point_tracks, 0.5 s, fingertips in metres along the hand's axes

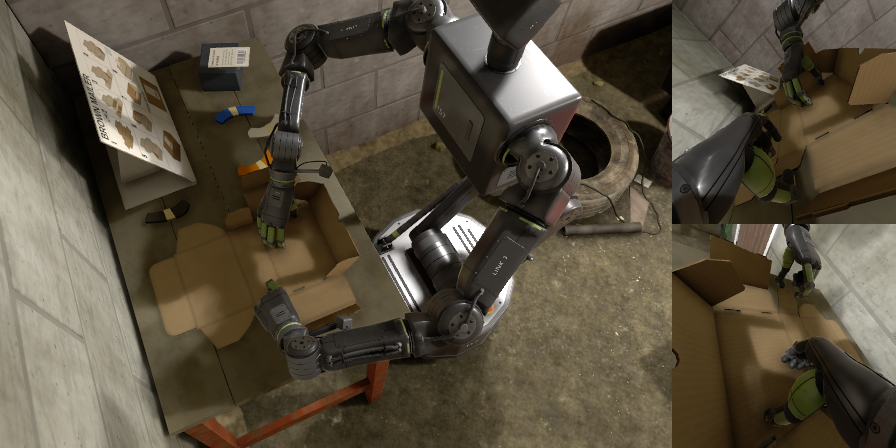R -119 17 1347, 8 51 85, -35 82 -46, 73, tips 13 -2 124, 21 87 125, 3 85 123, -12 90 122, -28 92 108. L -125 186 1226, -16 18 97, 47 88 -9, 29, tips 16 -16 107, 16 -77 108, 6 -44 74, -10 -40 66, -21 -39 60. Base. Camera 1995, -2 -49 -87
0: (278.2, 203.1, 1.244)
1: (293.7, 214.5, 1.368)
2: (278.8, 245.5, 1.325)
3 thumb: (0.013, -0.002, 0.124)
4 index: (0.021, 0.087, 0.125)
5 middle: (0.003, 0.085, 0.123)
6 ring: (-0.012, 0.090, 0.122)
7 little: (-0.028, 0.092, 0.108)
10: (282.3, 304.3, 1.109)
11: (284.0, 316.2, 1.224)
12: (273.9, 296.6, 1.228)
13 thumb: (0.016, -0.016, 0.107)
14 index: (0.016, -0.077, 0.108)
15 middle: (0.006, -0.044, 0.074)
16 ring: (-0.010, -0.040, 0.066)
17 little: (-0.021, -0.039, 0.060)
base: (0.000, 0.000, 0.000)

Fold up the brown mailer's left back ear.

0: (280.0, 205.9, 1.259)
1: (295.0, 218.9, 1.379)
2: (283.0, 244.9, 1.344)
3 thumb: (0.015, 0.007, 0.125)
4 index: (0.021, 0.086, 0.125)
5 middle: (0.004, 0.089, 0.126)
7 little: (-0.028, 0.092, 0.109)
10: (269.5, 273.9, 1.112)
11: (274.0, 290.7, 1.224)
12: (264.6, 272.6, 1.231)
13 thumb: (0.016, -0.019, 0.106)
15 middle: (0.006, -0.044, 0.075)
17 little: (-0.021, -0.039, 0.059)
base: (0.000, 0.000, -0.001)
